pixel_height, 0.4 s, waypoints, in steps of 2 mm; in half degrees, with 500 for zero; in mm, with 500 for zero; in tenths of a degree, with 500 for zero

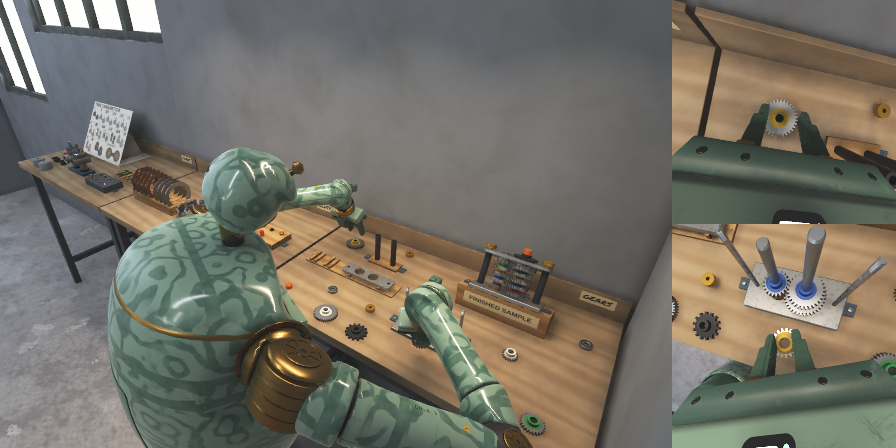R 190 717 726, 9 87 49, 99 -1 -17, 22. L 59 735 1258, 31 87 39, 78 1 -63, 41. Base. Camera 1648, -1 49 87, 100 2 0

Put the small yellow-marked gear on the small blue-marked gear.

R422287509501536500480 L355229457 B500500500
